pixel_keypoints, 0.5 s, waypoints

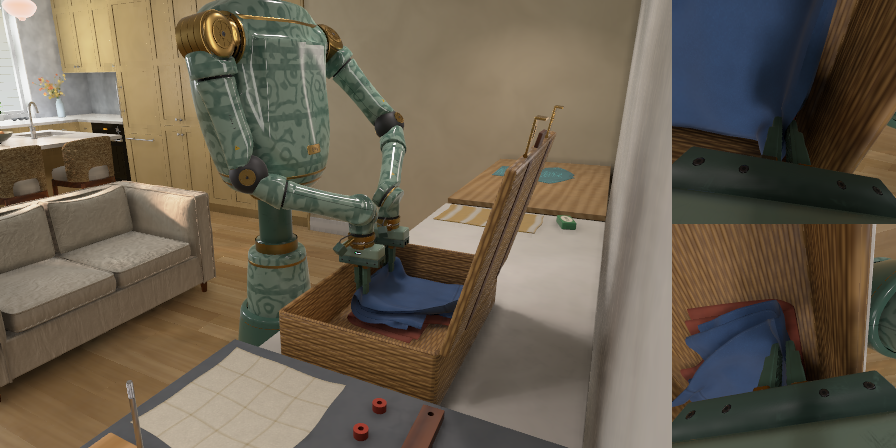R 70 169 1257, 4 96 28, -88 -11 47, 7. L 152 124 1391, 4 96 29, -88 -11 47, 7. Base. Camera 1405, -1 -95 -30

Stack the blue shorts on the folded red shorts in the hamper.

R524539503527603507520601503 L550511504546568503551570506 B500500500
